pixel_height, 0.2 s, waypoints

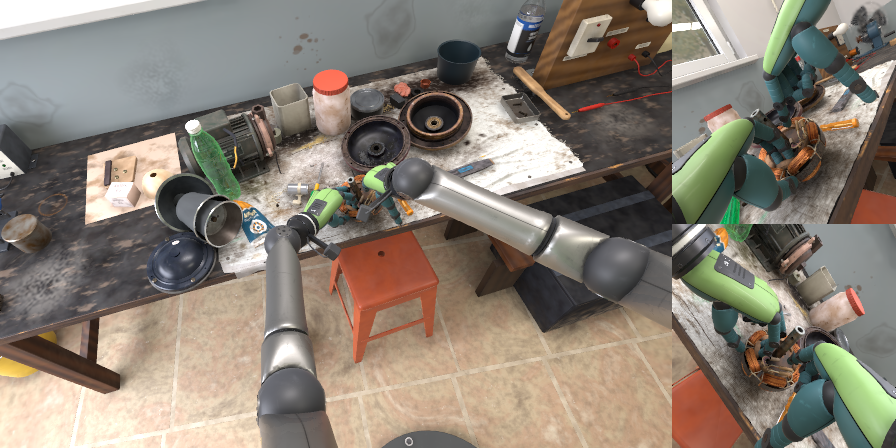R 68 700 541, 16 98 11, -57 0 82, 72, tips 15 -12 123, 15 106 124, 6 44 74, -10 40 66, -22 39 59. L -10 745 554, 43 81 39, -35 55 -76, 21, tips 15 -30 124, 25 -64 125, 6 -68 125, -10 -42 56, -22 -42 51. Camera 779, -4 82 57, 100 5 0

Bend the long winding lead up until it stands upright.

R381205069500500500499t500500500i500500500m500500500r500500500l500500501 L347210034500500500485t505465484i497519493m499518493r500500500l500500500
